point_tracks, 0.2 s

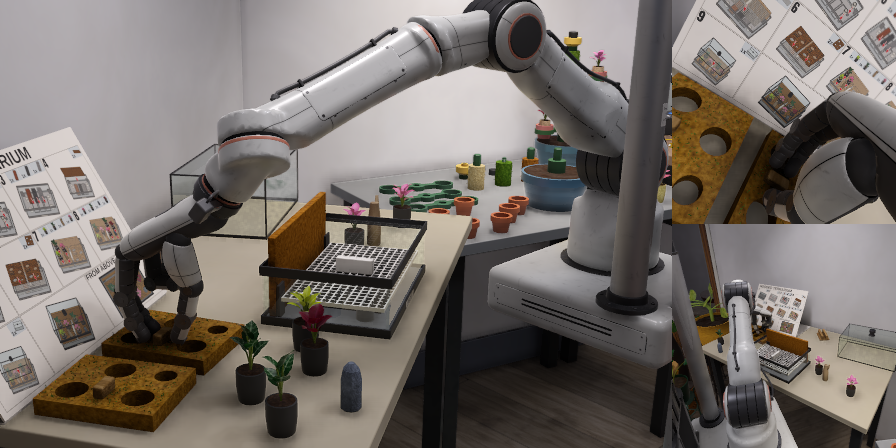R -234 140 1171, 0 95 30, -94 -10 33, 26, tips 21 43 177, 33 90 179, 8 90 178, -14 57 94, -31 56 85. Base. Camera 526, 0 -95 -30
0: (155.9, 242.4, 1.135)
1: (176.4, 329.1, 1.164)
2: (146.6, 324.2, 1.179)
3: (0.021, 0.043, 0.177)
4: (0.033, 0.090, 0.179)
5: (0.008, 0.090, 0.178)
6: (-0.014, 0.057, 0.094)
7: (-0.031, 0.056, 0.085)
base: (0.000, 0.000, 0.000)

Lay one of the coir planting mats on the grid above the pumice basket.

0: (156.1, 243.0, 1.135)
1: (176.6, 329.7, 1.164)
2: (146.9, 324.8, 1.179)
3: (0.022, 0.043, 0.177)
4: (0.034, 0.089, 0.178)
5: (0.009, 0.090, 0.178)
6: (-0.014, 0.057, 0.093)
7: (-0.030, 0.056, 0.084)
